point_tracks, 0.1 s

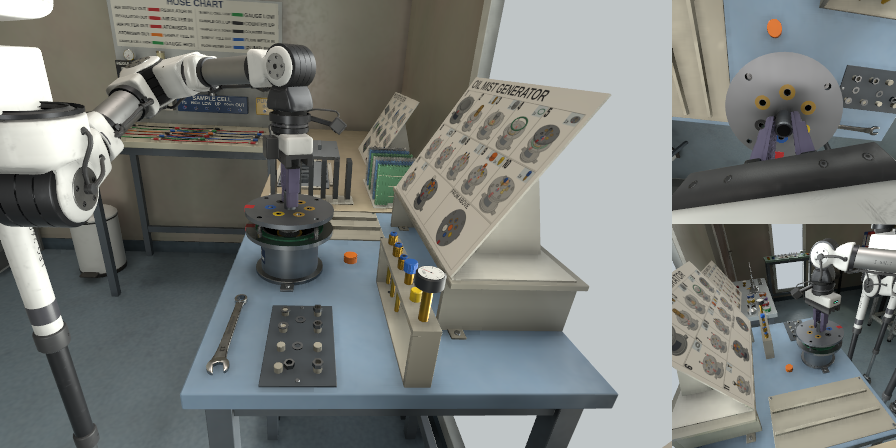R -85 -48 696, -5 91 40, 38 39 -84, 21. Camera 1237, 5 -92 -40
0: (289.0, 131.2, 0.648)
1: (285.9, 193.5, 0.713)
2: (292.2, 200.9, 0.679)

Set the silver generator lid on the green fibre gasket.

0: (289.0, 131.8, 0.648)
1: (287.4, 195.8, 0.705)
2: (290.5, 199.5, 0.688)
